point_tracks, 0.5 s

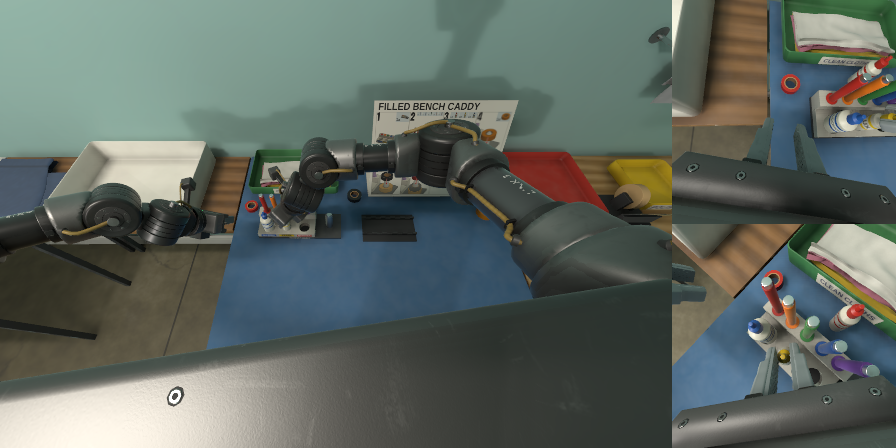R -154 -27 717, -41 19 89, 58 -70 42, 16. L -317 -16 704, 13 -6 99, 98 18 -12, 28. Camera 702, 0 -51 -86
0: (292.2, 202.5, 0.610)
1: (277.4, 217.9, 0.710)
2: (285.8, 209.4, 0.725)
10: (193.8, 219.4, 0.585)
11: (230.9, 219.0, 0.701)
12: (215.4, 216.0, 0.707)

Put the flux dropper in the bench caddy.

0: (292.9, 204.6, 0.618)
1: (278.8, 218.9, 0.719)
2: (286.0, 211.6, 0.732)
